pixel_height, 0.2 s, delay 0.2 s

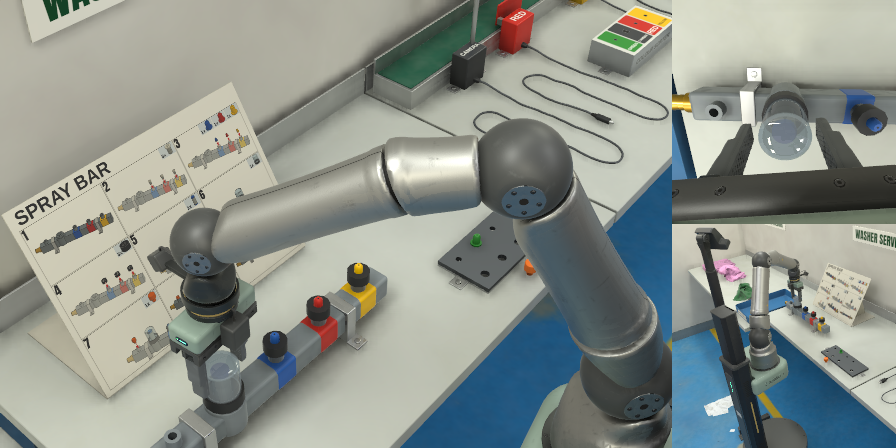R -148 920 750, 0 100 0, 57 1 82, 64. Base. Camera 1047, 0 67 75, 100 0 0

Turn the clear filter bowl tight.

R219368128500402500500 B500500500
